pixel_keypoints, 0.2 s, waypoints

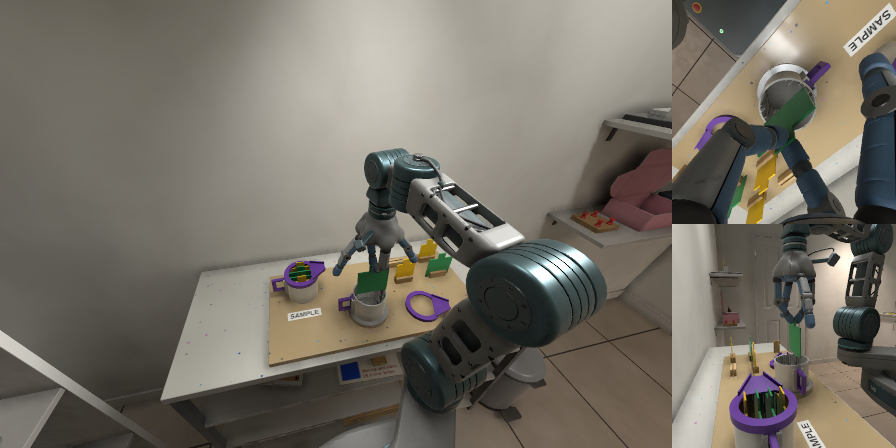R 99 105 616, 0 81 58, -20 -57 80, 0, tips 0 -7 156, 99 0 156, 0 9 157, -106 0 152. Camera 1522, 0 -81 -58

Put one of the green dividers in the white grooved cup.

R542506504539566503536558503t500513492i498500501m500480486r503500501
